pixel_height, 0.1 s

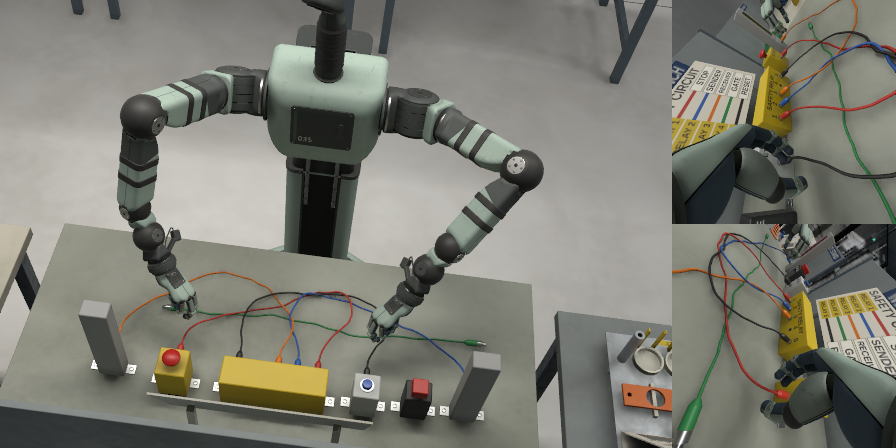R -245 1640 963, -10 98 -16, 79 -2 -62, 30, tips 13 18 104, 20 60 105, 5 61 106, -8 34 55. L 229 1637 914, 6 98 -18, 88 3 47, 29, tips 13 -18 105, 20 -60 105, 6 -60 105, -8 -34 55. Base. Camera 1740, 6 80 60, 100 -7 0

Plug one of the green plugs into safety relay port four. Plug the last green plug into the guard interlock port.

R180304100501519499501t500499500i500500500m500500500r500500500 L399330103502482501499t500500500i500500500m500500499r500500499 B500500500
